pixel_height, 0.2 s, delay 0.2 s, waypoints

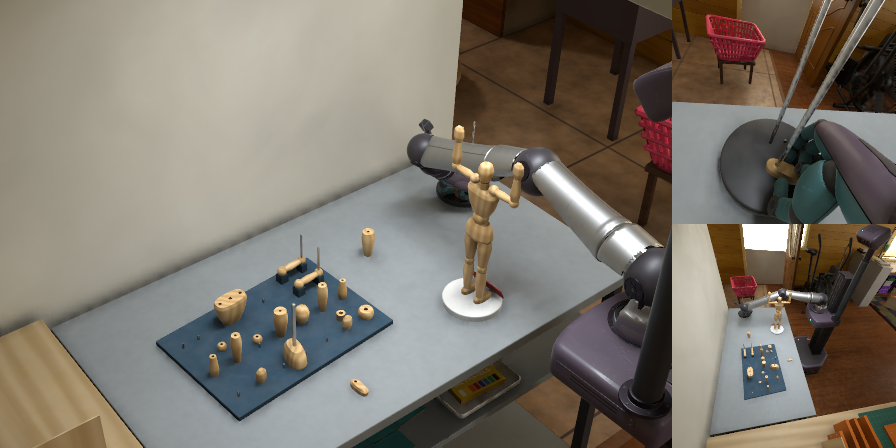R 304 1505 2079, -4 95 32, 99 0 14, 9, tips 17 29 106, 18 62 108, 6 43 73, -10 40 66, -21 39 59. Base. Camera 1517, 0 61 79, 100 0 0

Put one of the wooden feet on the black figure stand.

R457193011500498500491t500506499i501493498m500500495r500500495l501501496 B500500500
